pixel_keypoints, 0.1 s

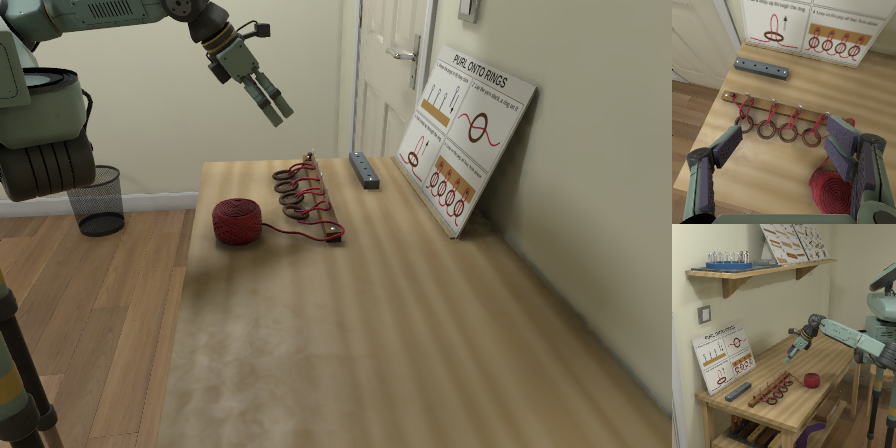R -122 -223 934, 51 63 59, 40 43 -81, 100. Base. Camera 462, 4 -87 -49

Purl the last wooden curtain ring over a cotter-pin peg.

R397248498429312499445337500 B500500500
